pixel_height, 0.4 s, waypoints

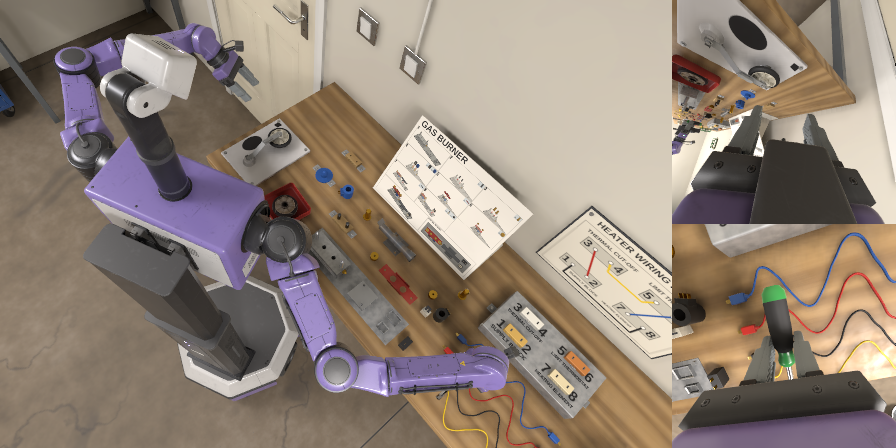R 427 1175 167, 14 99 10, 59 0 -81, 28. L -208 1073 1016, 62 76 -16, 25 -1 97, 60. Base. Camera 1250, 6 89 45, 100 -7 0

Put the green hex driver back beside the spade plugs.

R462374026500500500483 L249089177
